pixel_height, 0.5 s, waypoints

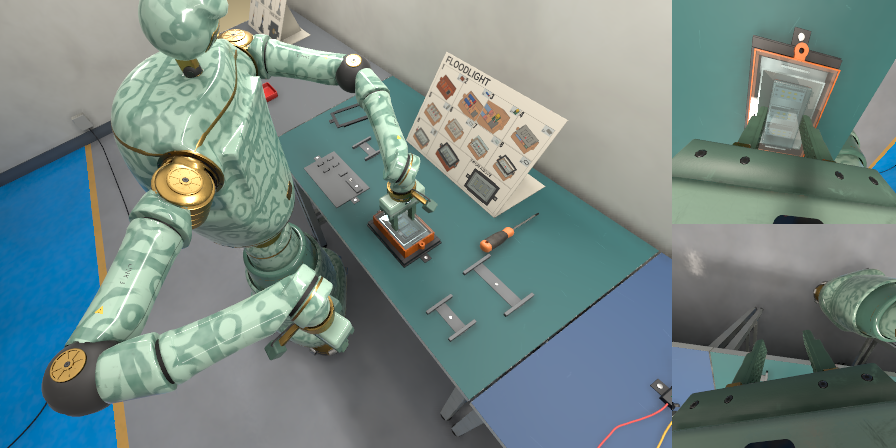R -130 665 204, 0 100 0, -81 0 58, 52. L 48 787 549, 1 100 -1, -85 0 -52, 45. Base. Camera 855, -14 81 57, 98 18 0

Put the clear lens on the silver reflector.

R329336190501500500500 L402220068501499499490 B500500499
